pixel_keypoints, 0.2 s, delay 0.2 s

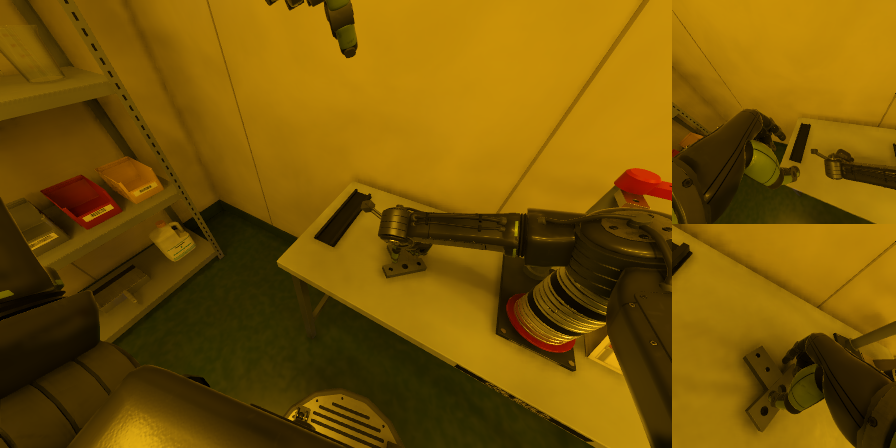R 195 87 651, -1 70 72, 79 -43 43, 31, tips 15 15 124, 15 78 125, 6 43 74, -10 41 66, -22 39 60. L 4 -180 205, 36 56 75, 13 76 -64, 29, tips 15 -16 125, 15 -77 125, 6 -43 74, -10 -41 66, -21 -39 60. Base. Head 17 45. Camera 569, 0 -70 -71

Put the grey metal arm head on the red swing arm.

R575499502559545510571540492t500501500m500500499r500500500l501500500 L424051499508217492500199506t500500500i500500500m500500500r500500500l500500499
